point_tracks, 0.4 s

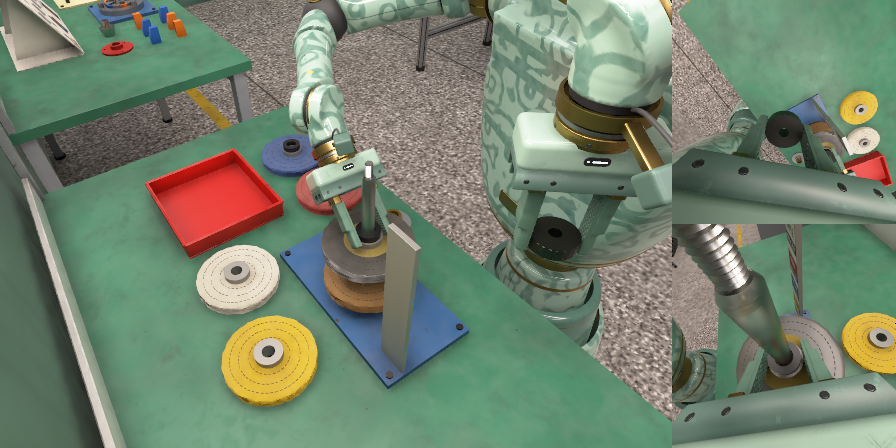R 53 15 732, 39 92 1, -86 37 -34, 45. L 207 12 449, 5 71 70, -99 -8 14, 45. Base. Camera 675, -4 -72 -70
0: (338.6, 161.6, 0.731)
1: (386.1, 225.0, 0.743)
2: (351.0, 240.8, 0.721)
10: (595.1, 128.2, 0.365)
11: (516.6, 233.1, 0.453)
12: (588.8, 238.6, 0.444)
base: (0.000, 0.000, 0.000)

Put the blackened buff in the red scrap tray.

0: (335.9, 100.4, 0.659)
1: (385.5, 173.0, 0.669)
2: (352.5, 186.1, 0.650)
10: (595.6, 126.9, 0.365)
11: (522.5, 232.5, 0.453)
12: (583.5, 237.2, 0.445)
